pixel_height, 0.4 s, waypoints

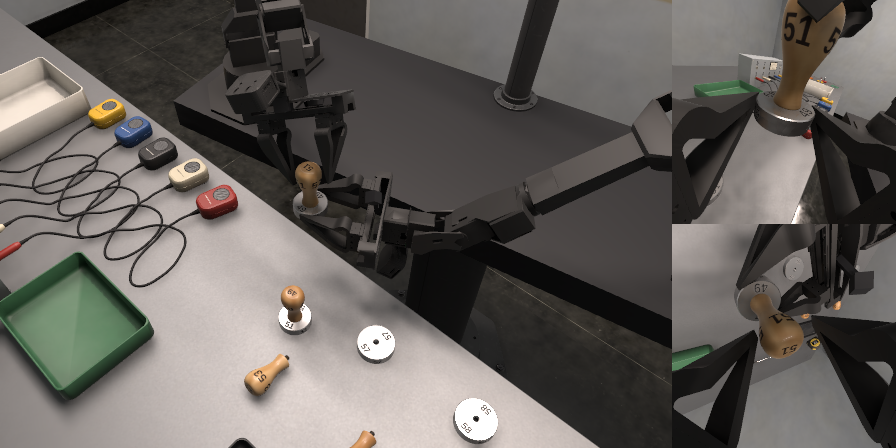R -38 519 522, 15 83 -54, 88 -36 -31, 52. L -36 580 522, -98 -1 21, 21 0 98, 49. Camera 756, 0 76 65, 100 1 0

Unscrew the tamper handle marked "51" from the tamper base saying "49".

R309179230529568469500 L312206176500500500490
